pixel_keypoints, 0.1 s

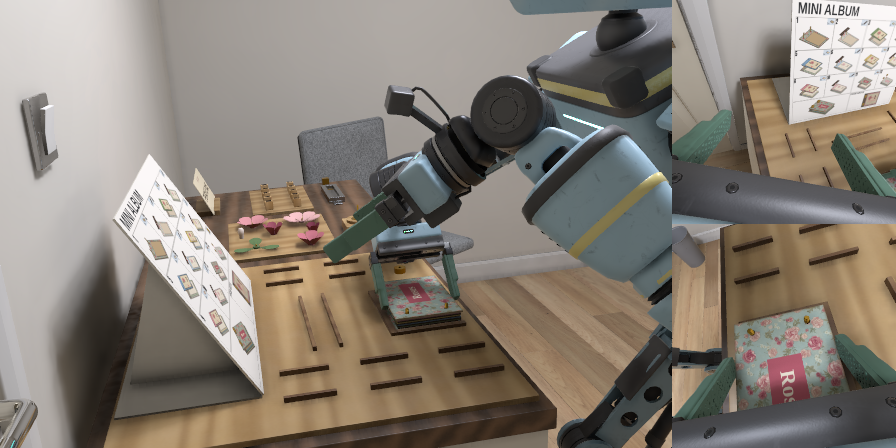R 136 118 1101, 16 89 -42, -98 11 -13, 107. L 19 8 741, -74 54 40, 28 -29 91, 110. Base. Camera 482, -7 -95 -29

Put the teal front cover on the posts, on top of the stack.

R567508500620599500542614500 B500500500
